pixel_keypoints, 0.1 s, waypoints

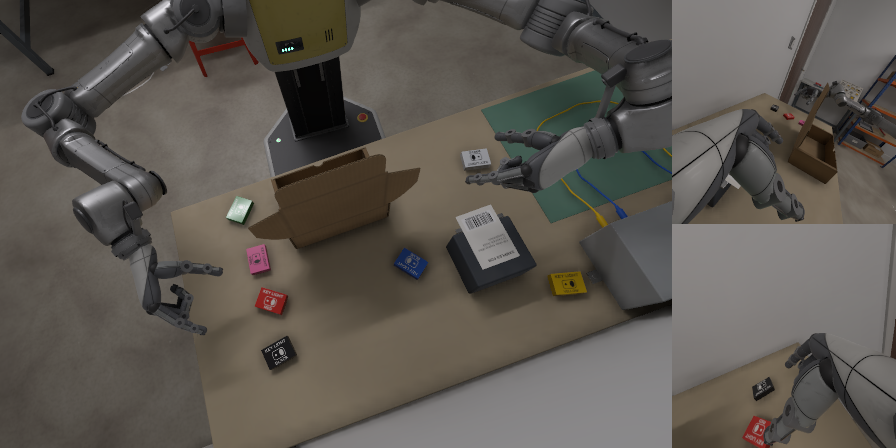R -235 138 662, 84 31 44, -19 93 -31, 63, tips 10 -3 134, 16 104 136, 7 47 80, -11 43 71. L 270 -119 645, -62 -21 76, 55 -80 23, 63, tips 10 3 134, 16 -104 136, 6 -47 80, -10 -43 71. Base. Camera 765, -9 -35 -93

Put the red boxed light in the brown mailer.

R344587551411584552403635562t503513500i500487500m500500500r500500500 L696460535637424527620465534t503487500i500512500m500500500r500500500 B500500500
